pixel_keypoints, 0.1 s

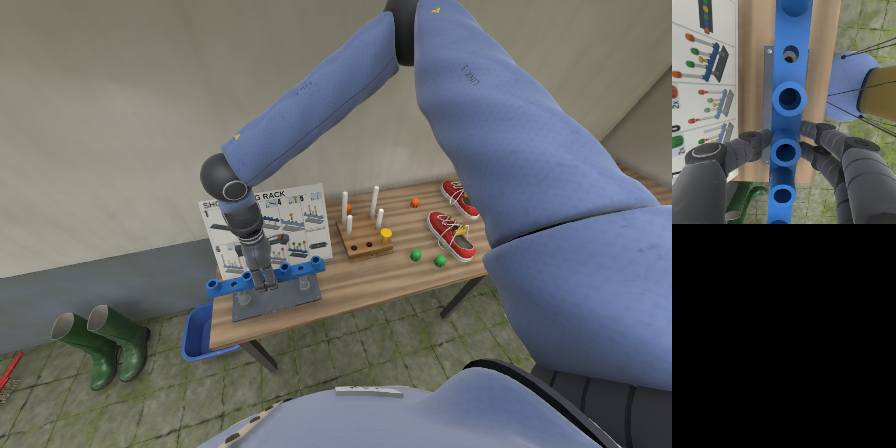R -206 155 681, 0 69 72, 27 70 -66, 29, tips 0 -25 175, 15 26 177, -15 26 178. Base. Head -10 47. Camera 763, 0 -67 -74

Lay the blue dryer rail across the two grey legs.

R423543515432571505433585519t500540480i500466485m500465485
